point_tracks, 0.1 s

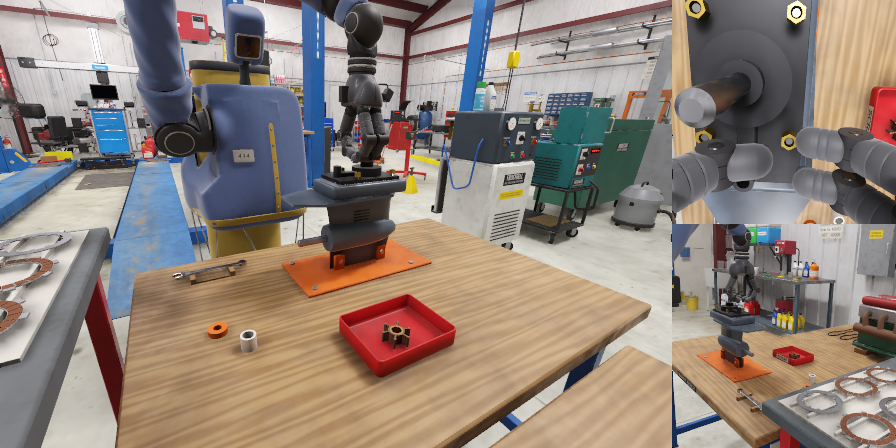R 49 -144 703, -2 94 33, 47 31 -83, 14, tips 0 -19 159, 15 17 160, -15 17 160. Camera 384, 2 -94 -33
0: (359.2, 102.9, 0.663)
1: (352.7, 158.6, 0.717)
2: (360.5, 160.6, 0.689)
3: (0.000, -0.019, 0.159)
4: (0.015, 0.017, 0.160)
5: (-0.015, 0.017, 0.160)

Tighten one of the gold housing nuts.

0: (359.7, 90.3, 0.654)
1: (350.9, 147.2, 0.716)
2: (363.6, 149.8, 0.672)
3: (0.000, -0.032, 0.160)
4: (0.015, 0.030, 0.160)
5: (-0.015, 0.030, 0.160)
